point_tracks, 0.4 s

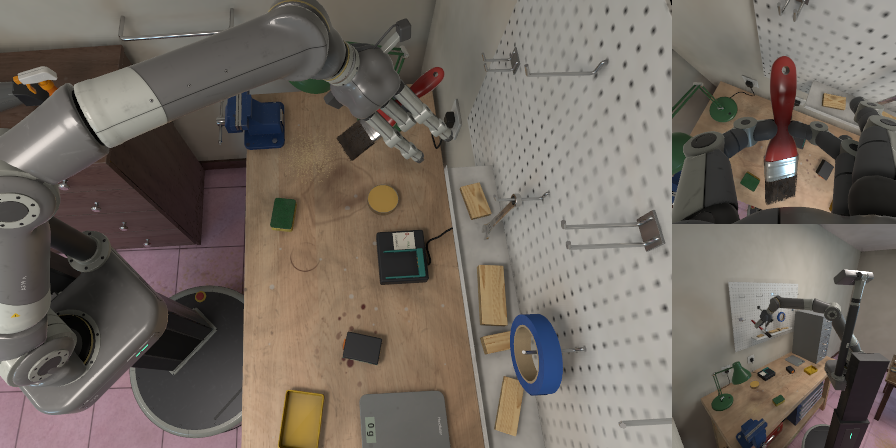R 122 -213 795, 63 9 77, 36 85 -39, 12, tips 0 -21 157, 30 94 176, 0 15 160, -30 94 176. Camera 1281, -4 -34 -94
0: (365.0, 78.4, 0.702)
1: (400.5, 94.5, 0.802)
2: (408.4, 108.3, 0.789)
3: (0.000, -0.021, 0.157)
4: (0.030, 0.094, 0.176)
5: (0.000, 0.015, 0.160)
6: (-0.030, 0.094, 0.176)

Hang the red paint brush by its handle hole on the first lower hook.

0: (399.8, 69.6, 0.682)
1: (433.5, 90.2, 0.779)
2: (438.3, 99.2, 0.772)
3: (0.000, -0.009, 0.151)
4: (0.030, 0.095, 0.176)
5: (0.000, -0.009, 0.142)
